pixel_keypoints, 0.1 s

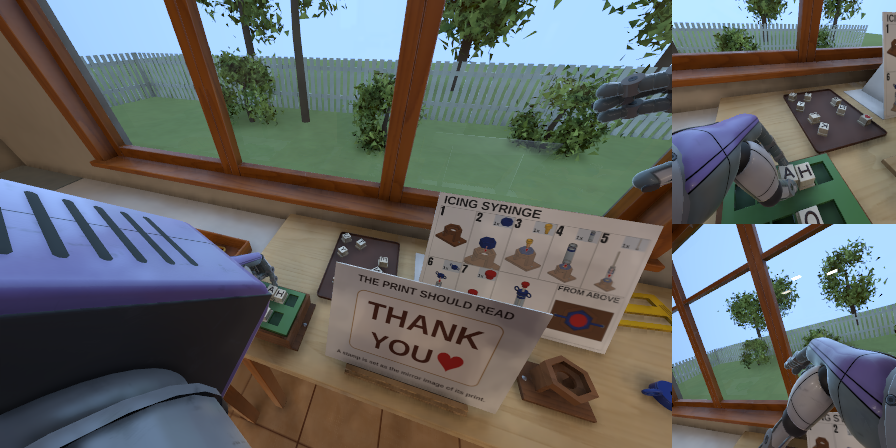R 268 -85 202, -74 12 66, 29 -83 47, 96, tips 15 -12 123, 21 106 124, 4 106 125, -13 107 122. L -162 159 551, 49 78 38, -30 56 -77, 8, tips 15 -30 124, 16 -63 125, 7 -45 63, -10 -43 56. Base. Camera 559, 0 -76 -65

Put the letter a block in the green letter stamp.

R942231504 L396548505430601510434592496t504470487i505529487m500500500r500500500 B500500500
